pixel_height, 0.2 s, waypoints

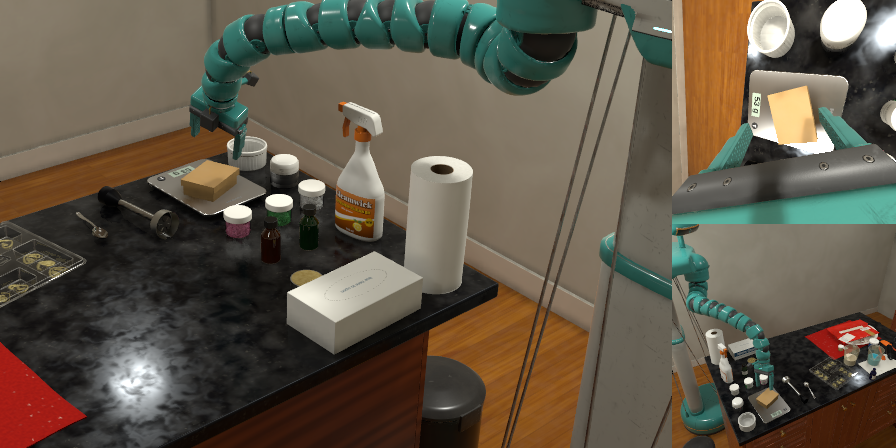R -220 942 2029, -12 91 40, 87 29 -41, 93. Camera 1073, 1 49 87, 100 -3 0

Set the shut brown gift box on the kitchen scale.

R215139133500500500500
